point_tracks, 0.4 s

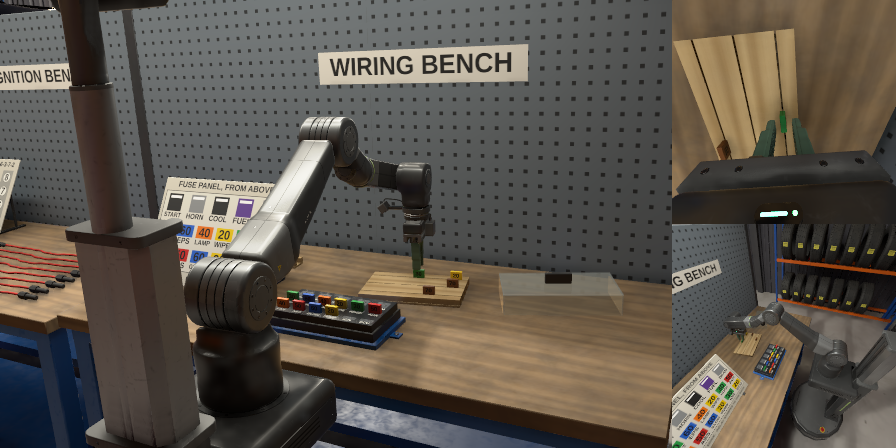R 210 100 1803, 6 96 27, 32 -28 91, 23. Base. Camera 659, -6 -96 -27
0: (415.5, 217.0, 1.770)
1: (415.2, 264.7, 1.783)
2: (418.7, 259.2, 1.822)
base: (0.000, 0.000, 0.000)

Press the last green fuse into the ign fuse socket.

0: (415.6, 225.8, 1.777)
1: (415.1, 273.2, 1.791)
2: (418.9, 267.6, 1.829)
